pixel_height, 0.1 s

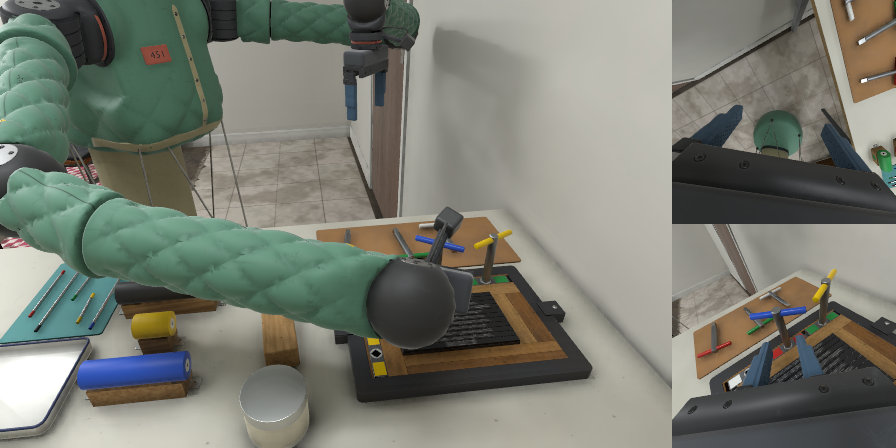R 128 376 479, 32 47 82, 93 0 -36, 34. L 57 247 901, 0 100 0, -55 0 -84, 110. Camera 432, -2 52 86, 100 4 0

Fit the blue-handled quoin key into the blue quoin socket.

R434269040 L365106185500500500500
